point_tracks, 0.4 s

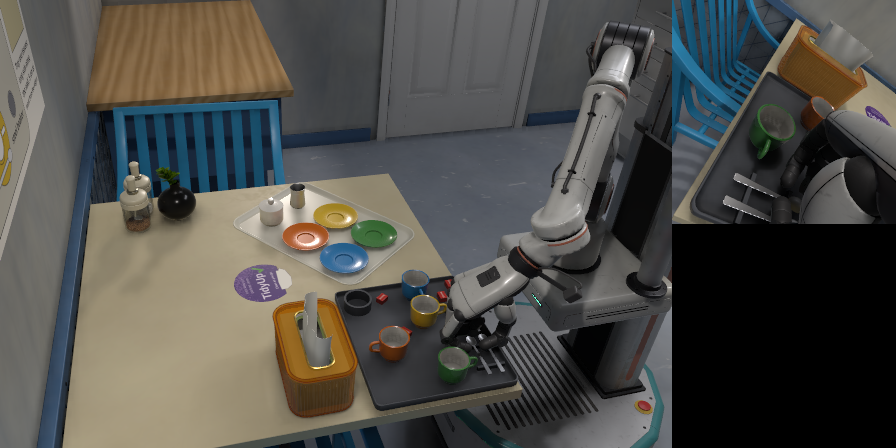R 267 242 1233, 2 83 56, -99 8 -8, 3, tips 25 49 155, 26 85 157, 9 62 105, -14 57 94, -30 55 85. Base. Camera 1655, 3 -82 -57
0: (480.0, 301.6, 1.165)
1: (479.3, 348.0, 1.234)
2: (467.6, 349.2, 1.232)
3: (0.025, 0.049, 0.155)
4: (0.026, 0.085, 0.157)
5: (0.009, 0.062, 0.105)
6: (-0.014, 0.057, 0.094)
7: (-0.030, 0.055, 0.085)
base: (0.000, 0.000, 0.000)

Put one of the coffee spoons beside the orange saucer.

0: (479.7, 303.5, 1.168)
1: (478.1, 349.8, 1.236)
2: (468.0, 350.8, 1.235)
3: (0.025, 0.052, 0.154)
4: (0.026, 0.080, 0.156)
